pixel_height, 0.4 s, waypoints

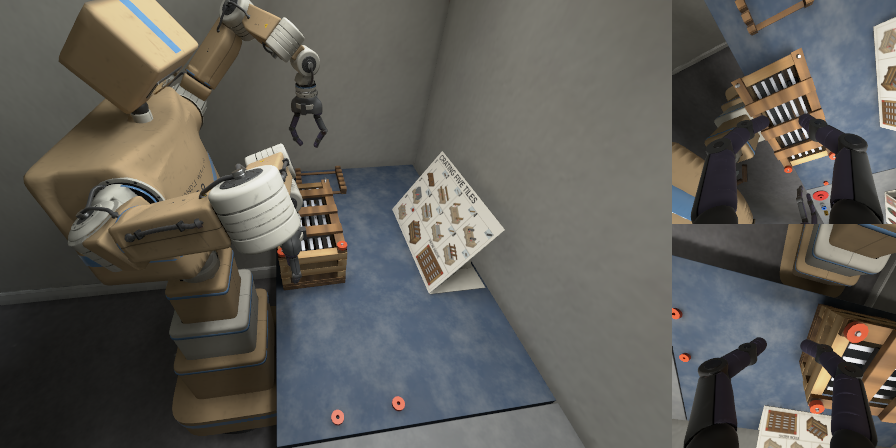R -98 616 499, 0 100 0, -33 0 94, 39, tips 0 -29 146, 0 27 147. L -79 471 896, 0 100 0, 98 0 -21, 34, tips 0 26 146, 0 -25 146. Base. Camera 821, 1 68 74, 100 -2 0

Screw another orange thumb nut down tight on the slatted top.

R313322205499478500499t500500500i500500500 L307141350t500500500i500501500 B500500500
